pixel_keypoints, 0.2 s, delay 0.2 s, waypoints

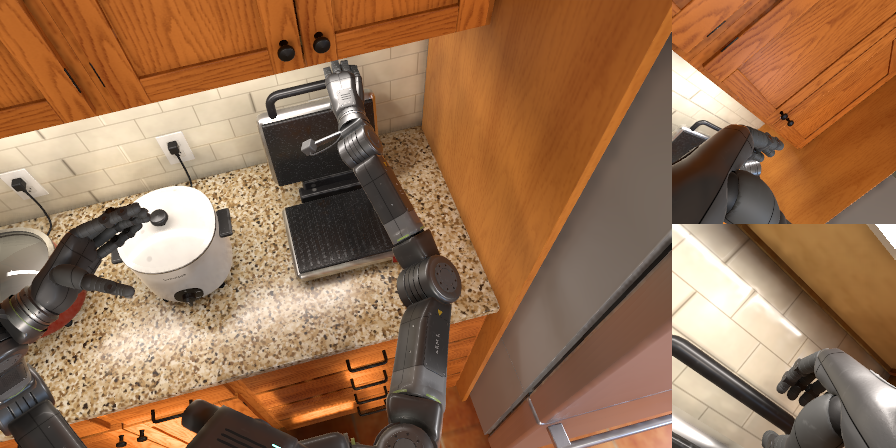R -4 -313 1191, -8 -35 93, -22 -91 -36, 42, tips 15 19 124, 21 75 125, 4 76 125, -13 76 122, -27 78 109. L -276 34 700, 99 -13 -11, 7 90 -42, 96, tips 15 12 123, 21 -106 124, 4 -106 125, -13 -107 122, -28 -104 102. Camera 1232, -9 -52 -85

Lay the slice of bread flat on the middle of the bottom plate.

R523339449517362456513310459t500490500i500509500m500509500r500509500l500508500 L214552500291598500300479500
